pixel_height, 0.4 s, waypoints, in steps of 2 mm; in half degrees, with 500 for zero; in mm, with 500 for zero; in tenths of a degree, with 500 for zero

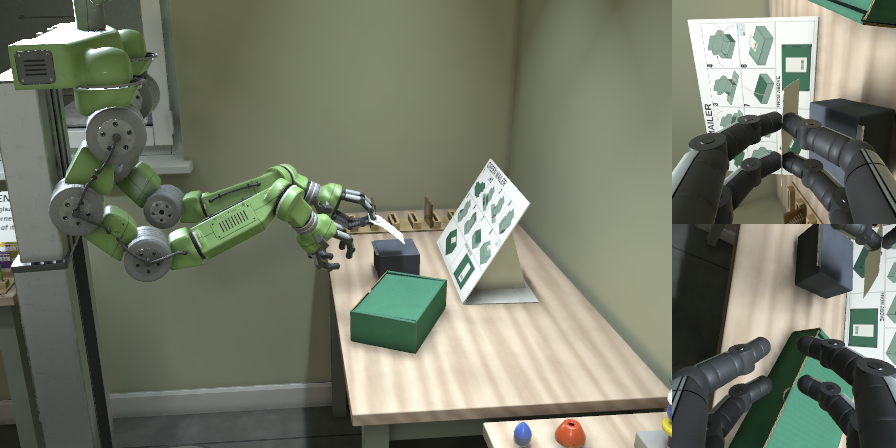R -6 665 1610, 46 73 51, 78 -61 17, 20, tips 18 -18 146, 18 18 147, -18 19 147, -18 -19 147. L 77 633 1788, 91 41 0, -41 91 2, 0, tips 18 5 147, 18 -8 147, -18 -8 146, -18 5 146. Base. Camera 1599, -1 34 94, 100 2 0

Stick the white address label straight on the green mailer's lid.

R361265467488496499482t501505498i500492497m500492497r500508497 L375225487500519520500t500495498i500506498m500504498r500496498 B500500500
